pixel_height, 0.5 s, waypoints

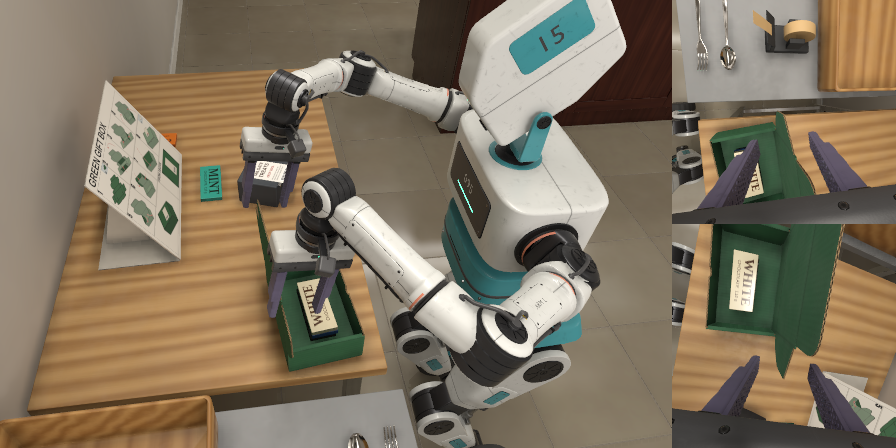R -118 768 828, -20 98 -5, -94 -21 -27, 70. L -41 768 559, -20 98 -6, -94 -20 -27, 70. Base. Camera 1018, 3 71 70, 100 -4 0

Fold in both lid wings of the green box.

R260216204500500500500 L289321204500500500500 B500500500
